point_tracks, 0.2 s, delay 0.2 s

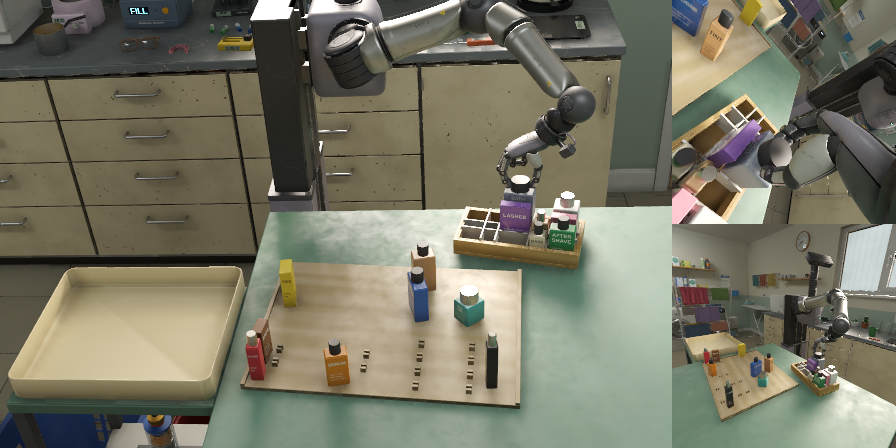R 369 -84 1772, 8 82 56, -94 -12 31, 33, tips 12 15 104, 20 60 105, 5 61 106, -8 35 51. Base. Camera 1102, -8 -82 -57
0: (521.1, 128.7, 1.704)
1: (532.1, 182.8, 1.763)
2: (505.4, 179.9, 1.780)
3: (0.012, 0.015, 0.104)
4: (0.020, 0.060, 0.105)
5: (0.005, 0.061, 0.106)
6: (-0.008, 0.035, 0.051)
base: (0.000, 0.000, 0.000)

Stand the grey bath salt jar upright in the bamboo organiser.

0: (520.2, 130.6, 1.704)
1: (527.6, 183.4, 1.767)
2: (508.5, 181.5, 1.779)
3: (0.012, 0.020, 0.104)
4: (0.019, 0.058, 0.104)
5: (0.005, 0.058, 0.105)
